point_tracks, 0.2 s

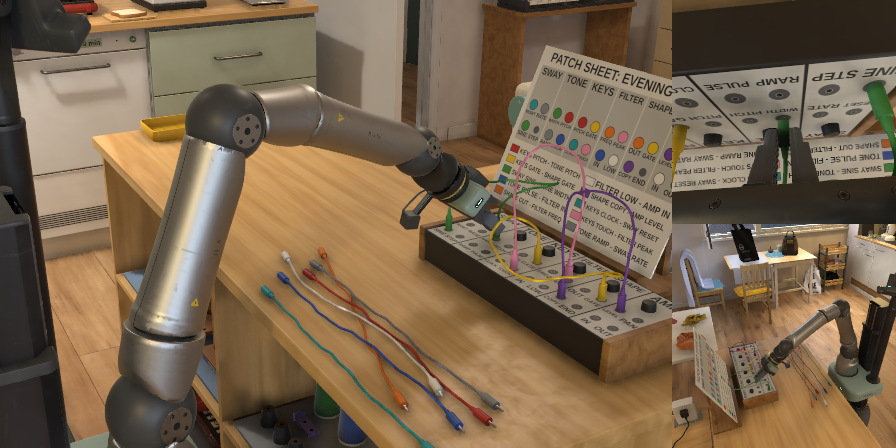R 263 1 1515, 63 50 59, -48 -35 81, 11. Base. Camera 677, 0 -92 -39
0: (452.3, 185.9, 1.444)
1: (497.6, 227.0, 1.503)
2: (486.3, 220.6, 1.528)
base: (0.000, 0.000, 0.000)

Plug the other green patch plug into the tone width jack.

0: (452.8, 192.3, 1.450)
1: (495.3, 233.1, 1.512)
2: (487.8, 228.8, 1.529)
